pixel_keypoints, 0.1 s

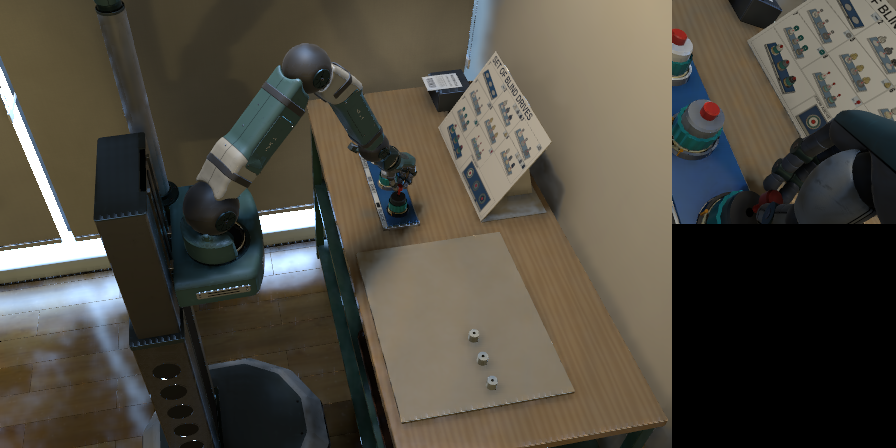R 170 -106 1931, 2 69 72, 77 -47 44, 9, tips 16 35 124, 23 58 125, 6 59 125. Base. Camera 1434, -1 -69 -72

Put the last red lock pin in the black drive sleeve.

R564391501559444502564439500t500514495i499492497m500493497
